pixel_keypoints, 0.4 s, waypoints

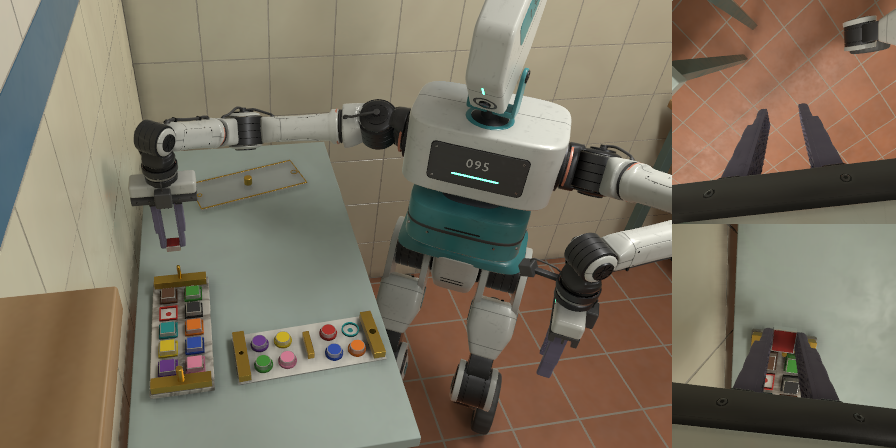R -353 35 1338, -4 76 65, 98 -9 17, 29. L 386 249 1132, -5 76 64, 35 -59 73, 38. Base. Camera 1014, 5 -76 -64

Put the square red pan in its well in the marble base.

R322507444321575448340572447 L726636500709684500706719500 B500500500
